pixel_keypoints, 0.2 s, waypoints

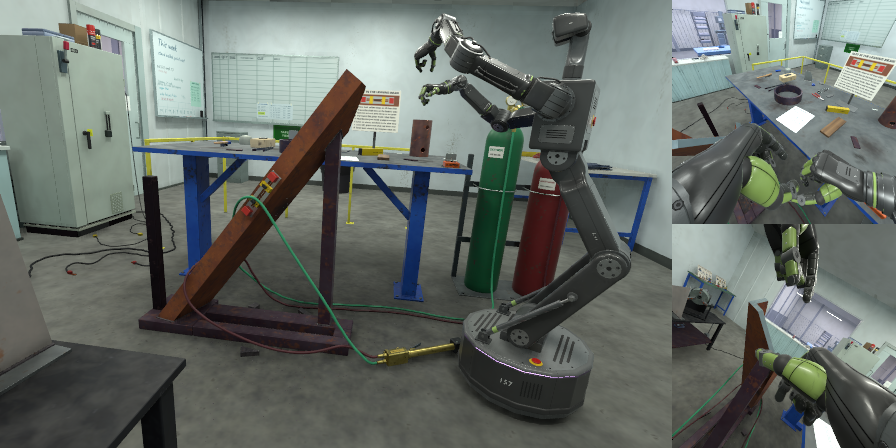R 411 -575 1774, -54 84 4, -83 -51 -23, 0, tips 77 65 94, 20 37 113, 5 28 81, -7 25 76, -14 21 87. L 408 -700 1673, 27 65 71, 87 16 -48, 20, tips 15 -22 124, 15 -71 126, 6 -43 74, -10 -40 66, -22 -39 60. Base. Camera 1102, 5 -96 -26

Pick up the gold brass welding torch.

R599287499586321500582318500t501500500i500500500m500500500r499500500l501499498 L586229501593268501584269501 B500500500
